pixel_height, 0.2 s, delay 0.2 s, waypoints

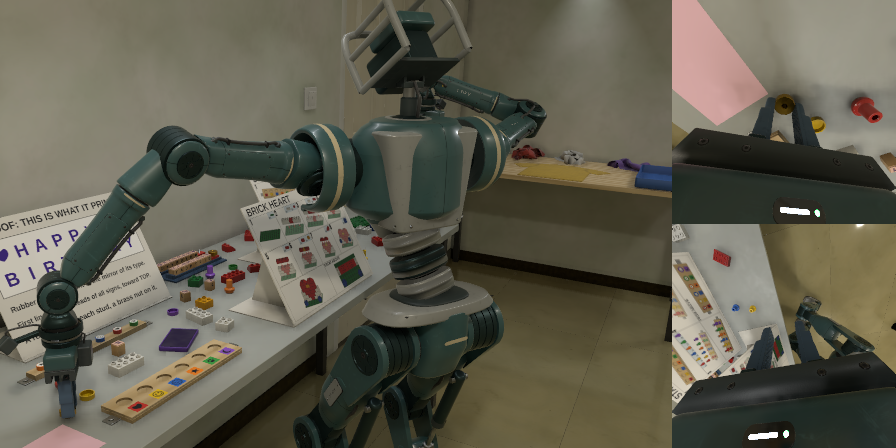R 249 288 1820, -1 100 0, 87 1 -49, 31. L -450 611 985, 1 100 -1, -26 1 96, 25. Base. Camera 633, 1 27 96, 100 -2 0

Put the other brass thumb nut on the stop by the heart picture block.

R420151345 L070381065499486502492 B500500500
